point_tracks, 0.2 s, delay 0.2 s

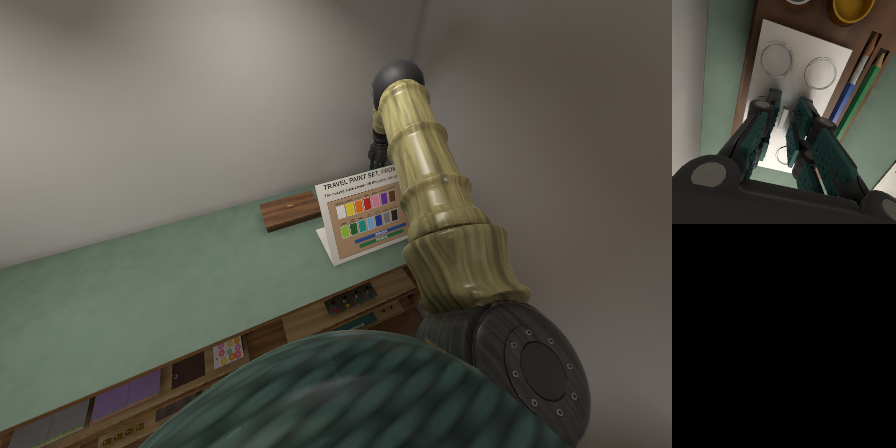R 199 -253 1146, 0 68 74, 40 68 -62, 18. Base. Head -33 48. Camera 725, 0 -67 -74
0: (378.1, 150.7, 1.057)
1: (372.8, 170.5, 1.157)
2: (376.7, 174.6, 1.134)
base: (0.000, 0.000, 0.000)
head: (-0.584, 0.832)

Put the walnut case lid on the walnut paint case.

0: (374.2, 145.2, 1.022)
1: (368.6, 165.5, 1.125)
2: (373.5, 170.7, 1.095)
